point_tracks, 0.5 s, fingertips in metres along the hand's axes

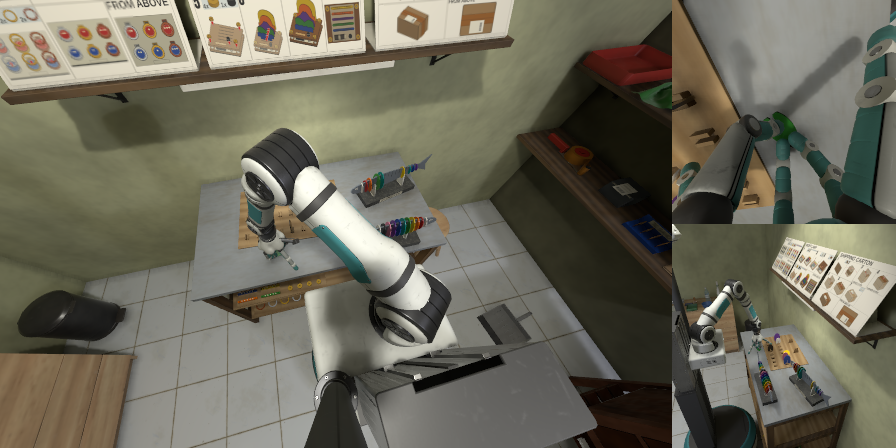R -251 117 954, -2 50 87, -86 44 -27, 12, tips 0 -14 146, 113 -37 129, 8 11 146, -9 11 146, -113 -36 129. Base. Head -14 59. Camera 897, 0 -51 -86
0: (269.3, 238.1, 0.849)
1: (279.4, 248.7, 0.958)
2: (272.6, 252.2, 0.949)
3 thumb: (0.000, -0.014, 0.146)
4 index: (0.113, -0.037, 0.129)
5 middle: (0.008, 0.011, 0.146)
6 ring: (-0.009, 0.011, 0.146)
7 little: (-0.113, -0.036, 0.129)
base: (0.000, 0.000, 0.000)
head: (-0.243, 1.032)

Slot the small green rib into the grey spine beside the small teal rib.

0: (269.5, 243.2, 0.842)
1: (279.3, 252.4, 0.952)
2: (273.2, 258.3, 0.938)
3 thumb: (0.000, -0.015, 0.148)
5 middle: (0.009, 0.013, 0.148)
6 ring: (-0.008, 0.013, 0.147)
